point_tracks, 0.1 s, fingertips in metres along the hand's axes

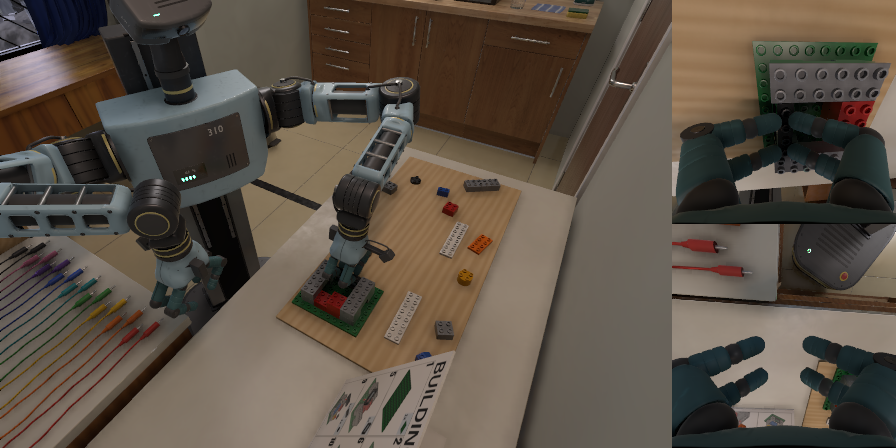R -259 137 692, 2 72 69, 46 -62 64, 32, tips 19 -24 109, 19 24 109, -19 24 109, -19 -24 109. L 23 115 811, -7 75 66, -52 53 -67, 5, tips 19 11 110, 19 -10 107, -19 -10 108, -19 11 111. Base. Camera 1451, -2 -72 -69
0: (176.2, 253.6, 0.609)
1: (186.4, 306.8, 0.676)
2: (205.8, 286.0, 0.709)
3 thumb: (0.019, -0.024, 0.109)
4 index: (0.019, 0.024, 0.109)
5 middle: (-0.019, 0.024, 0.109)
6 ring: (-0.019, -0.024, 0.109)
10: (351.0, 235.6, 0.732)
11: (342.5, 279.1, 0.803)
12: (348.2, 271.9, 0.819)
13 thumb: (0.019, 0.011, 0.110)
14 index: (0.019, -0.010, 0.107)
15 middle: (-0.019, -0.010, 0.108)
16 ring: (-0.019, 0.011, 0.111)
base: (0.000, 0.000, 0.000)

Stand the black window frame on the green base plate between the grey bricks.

0: (176.3, 253.7, 0.609)
1: (186.4, 307.0, 0.676)
2: (205.9, 286.1, 0.709)
10: (351.6, 233.1, 0.725)
11: (343.4, 276.3, 0.798)
12: (348.0, 270.5, 0.811)
13 thumb: (0.019, 0.003, 0.104)
14 index: (0.019, -0.001, 0.101)
15 middle: (-0.019, 0.001, 0.100)
16 ring: (-0.019, 0.001, 0.103)
